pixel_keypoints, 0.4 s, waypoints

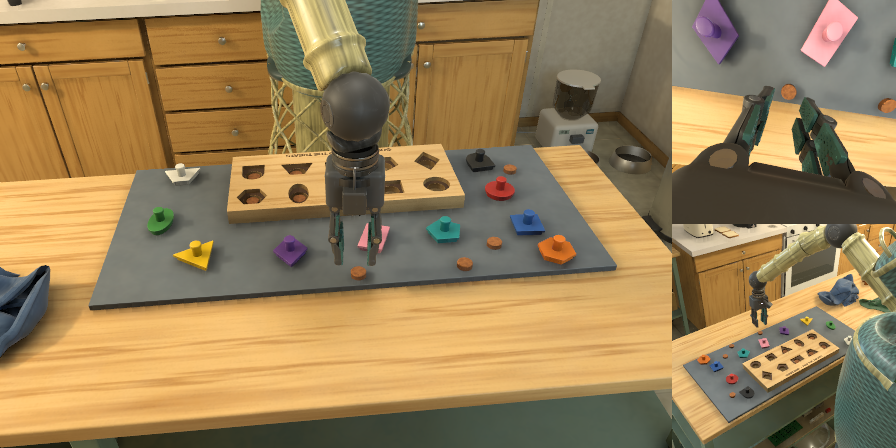R 29 33 890, 2 79 61, 100 1 -5, 36. Base. Camera 645, -2 -80 -60

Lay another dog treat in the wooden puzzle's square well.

R520451488502550488539551488 B500500500
